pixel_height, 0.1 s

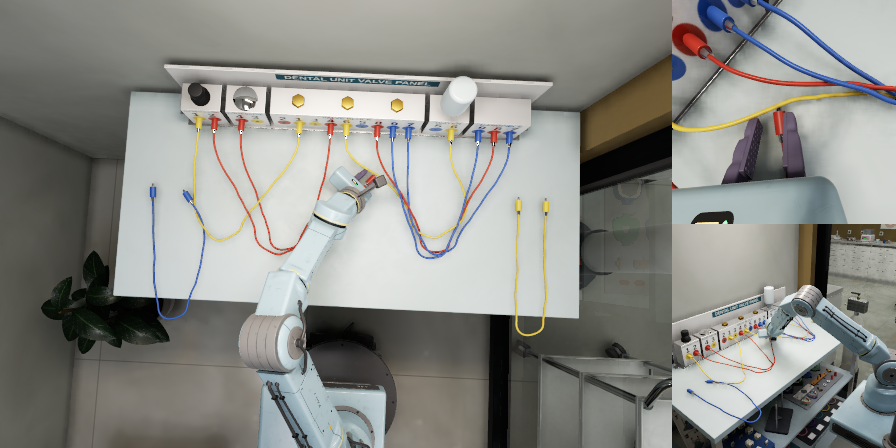R 86 1234 212, 53 65 55, 71 1 -70, 25. Base. Camera 1264, 0 100 9, 100 0 0

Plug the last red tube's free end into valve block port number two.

R371182023500500500500 B500500500
